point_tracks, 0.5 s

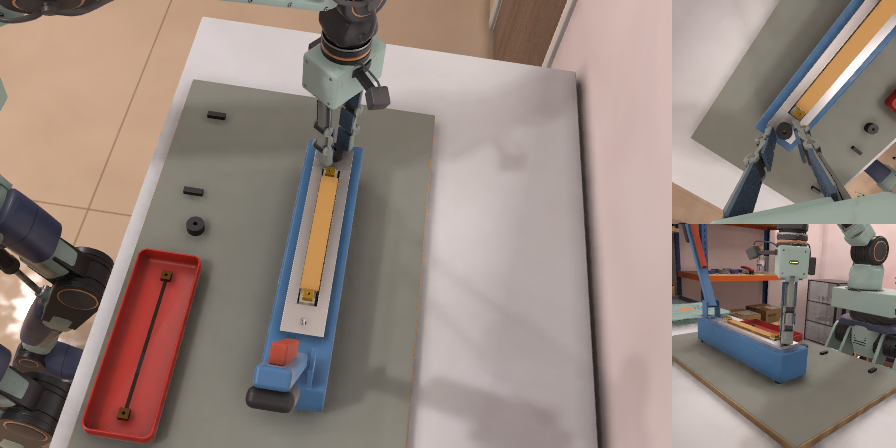R -1 -116 1134, -7 58 81, -70 55 -46, 31. Base. Camera 988, 7 -57 -82
0: (340.8, 82.6, 1.037)
1: (346.4, 133.8, 1.146)
2: (322.0, 151.6, 1.123)
base: (0.000, 0.000, 0.000)

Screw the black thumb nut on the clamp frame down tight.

0: (340.6, 83.0, 1.037)
1: (342.7, 136.8, 1.143)
2: (325.5, 149.3, 1.127)
